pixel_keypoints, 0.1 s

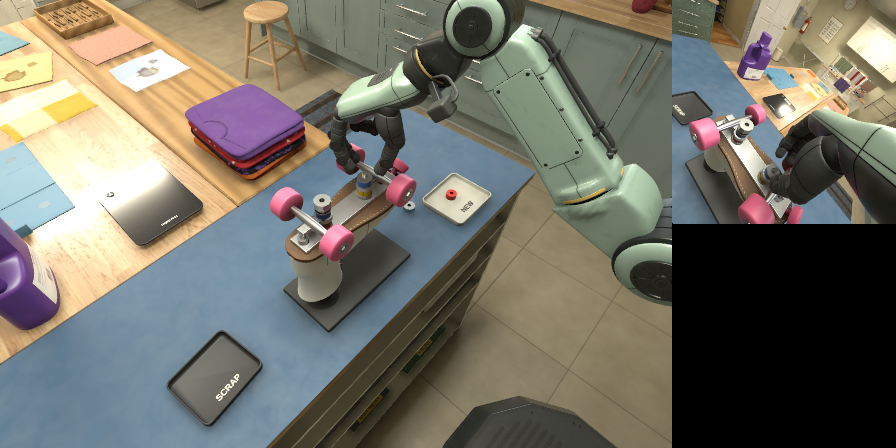R 47 -97 642, 3 64 76, -91 -29 28, 28, tips 20 33 148, 30 80 150, 8 80 149, -13 49 80. Camera 704, -3 -64 -76

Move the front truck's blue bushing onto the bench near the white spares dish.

R530325523541426521516416518t500501500i500499500m500500500r500500500
